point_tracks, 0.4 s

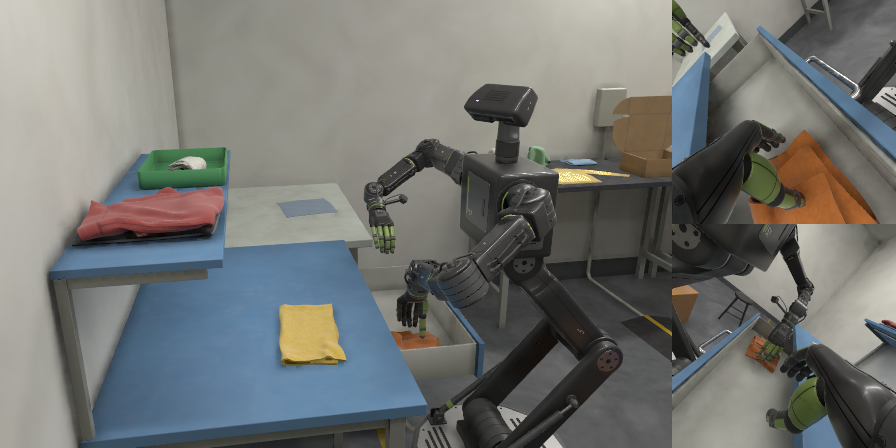R 172 84 1939, 7 100 -3, 12 -4 -99, 56, tips 15 11 124, 21 83 125, 4 83 125, -13 83 121, -28 86 109. L 239 304 1716, 3 99 16, 14 15 -98, 79, tips 15 -2 126, 20 -96 127, 4 -95 125, -12 -96 122, -28 -96 106. Base. Camera 1574, -1 -95 -31
0: (384.3, 212.1, 1.943)
1: (384.6, 248.3, 1.977)
2: (389.4, 248.3, 1.901)
3: (0.015, 0.011, 0.124)
4: (0.021, 0.083, 0.125)
5: (0.004, 0.083, 0.125)
6: (-0.013, 0.083, 0.121)
7: (-0.028, 0.086, 0.109)
10: (416.3, 287.2, 1.696)
11: (421.5, 332.7, 1.667)
12: (412.1, 321.6, 1.764)
13: (0.015, -0.002, 0.126)
14: (0.020, -0.096, 0.127)
15: (0.004, -0.095, 0.125)
16: (-0.012, -0.096, 0.122)
17: (-0.028, -0.096, 0.106)
base: (0.000, 0.000, 0.000)

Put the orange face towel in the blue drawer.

5: (0.004, 0.082, 0.125)
7: (-0.028, 0.085, 0.109)
10: (419.7, 290.7, 1.682)
11: (424.4, 336.4, 1.661)
12: (415.1, 324.3, 1.752)
13: (0.015, -0.003, 0.125)
14: (0.022, -0.092, 0.126)
15: (0.004, -0.091, 0.125)
16: (-0.012, -0.092, 0.122)
17: (-0.028, -0.094, 0.108)
